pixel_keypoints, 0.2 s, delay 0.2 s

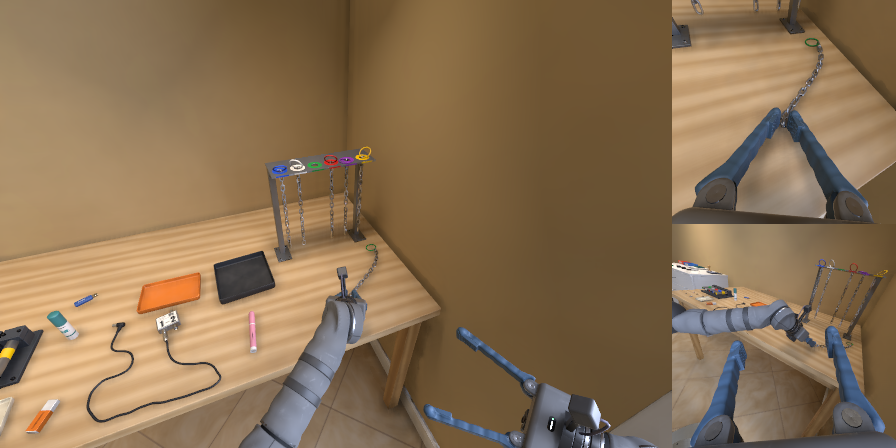R 190 249 480, -78 -26 57, 55 -71 43, 124. L 40 215 852, 11 3 99, 99 8 -11, 11. Camera 702, 0 -81 -59

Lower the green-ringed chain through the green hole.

R693787500593781500626662500 L491659412500639425493639424
